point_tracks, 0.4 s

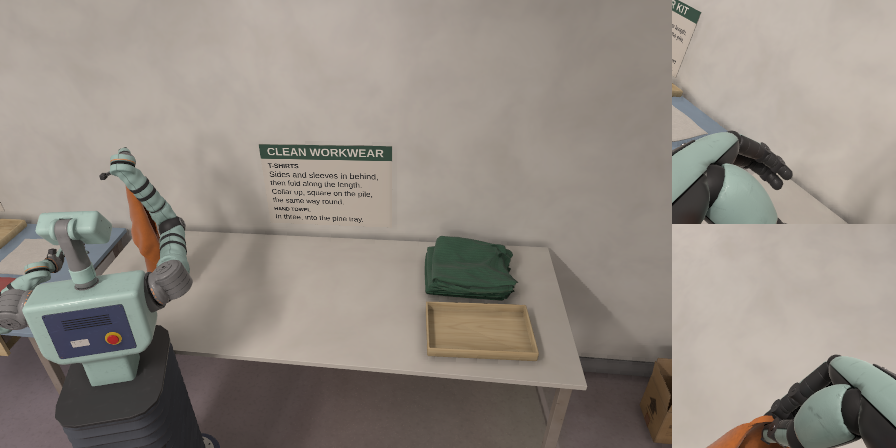R -758 -218 1916, -11 34 93, -25 -92 30, 0, tips 12 33 105, 18 41 105, 3 41 106. L -969 96 2013, 79 -14 60, 60 41 -69, 45, tips 13 -10 104, 18 -68 105, 4 -68 105. Base. Camera 1449, -6 -83 -55
0: (118.7, 147.7, 1.804)
1: (128.0, 165.7, 1.913)
2: (127.3, 160.8, 1.919)
3: (0.012, 0.033, 0.105)
4: (0.018, 0.041, 0.105)
5: (0.003, 0.041, 0.106)
10: (48.0, 253.6, 1.941)
11: (85.1, 251.9, 1.991)
12: (80.6, 244.4, 2.036)
13: (0.013, -0.010, 0.104)
14: (0.018, -0.068, 0.105)
15: (0.004, -0.068, 0.105)
base: (0.000, 0.000, 0.000)

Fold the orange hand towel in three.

0: (118.6, 147.7, 1.803)
1: (127.9, 165.6, 1.912)
2: (127.2, 160.8, 1.918)
3: (0.020, 0.075, 0.077)
4: (0.014, 0.014, 0.088)
5: (0.004, 0.026, 0.096)
10: (48.0, 253.6, 1.941)
11: (85.1, 251.8, 1.991)
12: (80.6, 244.4, 2.035)
14: (0.017, -0.067, 0.105)
15: (0.004, -0.069, 0.105)
